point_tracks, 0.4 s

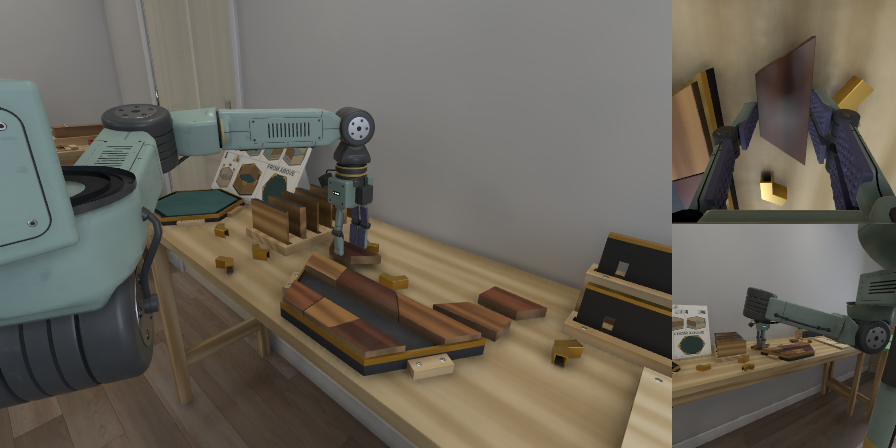R 28 40 787, -2 92 38, 70 -26 67, 49. Camera 377, 2 -93 -38
0: (349.7, 188.3, 0.741)
1: (337.0, 246.3, 0.764)
2: (358.3, 236.8, 0.809)

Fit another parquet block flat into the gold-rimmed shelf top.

0: (344.3, 173.4, 0.694)
1: (331.8, 235.3, 0.718)
2: (353.1, 226.6, 0.761)
